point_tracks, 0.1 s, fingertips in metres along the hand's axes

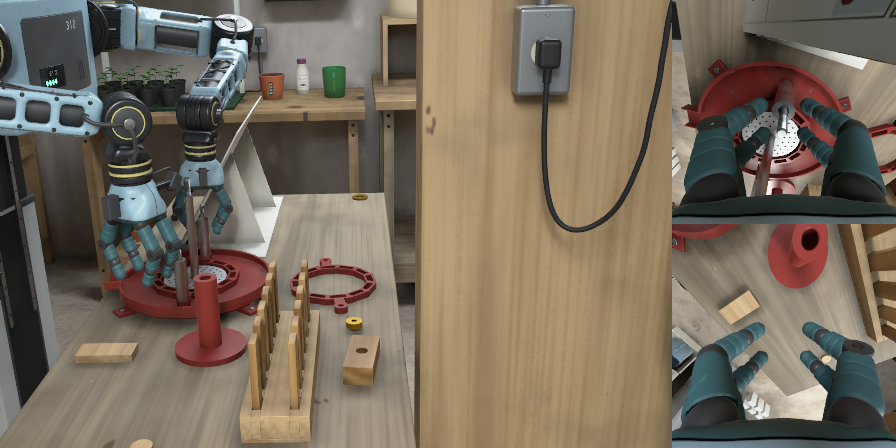R -279 66 1127, 3 94 33, 85 15 -50, 38, tips 19 -27 131, 19 27 131, -19 27 131, -19 -27 131. L -258 2 1520, -1 95 31, 97 -6 23, 33, tips 19 24 131, 19 -24 131, -19 -24 131, -19 23 131. Base. Camera 596, -3 -94 -33
0: (132.0, 188.9, 1.088)
1: (127.3, 264.9, 1.142)
2: (156.6, 271.9, 1.113)
3 thumb: (0.019, -0.027, 0.131)
4 index: (0.019, 0.027, 0.131)
5 middle: (-0.019, 0.027, 0.131)
6 ring: (-0.019, -0.027, 0.131)
10: (200.1, 164.3, 1.483)
11: (216.5, 223.3, 1.526)
12: (189.2, 225.1, 1.514)
13 thumb: (0.019, 0.024, 0.131)
14 index: (0.019, -0.024, 0.131)
15 middle: (-0.019, -0.024, 0.131)
16 ring: (-0.019, 0.023, 0.131)
base: (0.000, 0.000, 0.000)

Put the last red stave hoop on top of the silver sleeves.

0: (132.2, 188.8, 1.088)
1: (127.3, 264.8, 1.142)
2: (156.8, 271.9, 1.113)
4 index: (0.019, 0.028, 0.131)
5 middle: (-0.019, 0.028, 0.131)
10: (199.1, 148.8, 1.474)
11: (215.4, 208.7, 1.517)
12: (188.4, 210.3, 1.505)
16 ring: (-0.019, 0.024, 0.131)
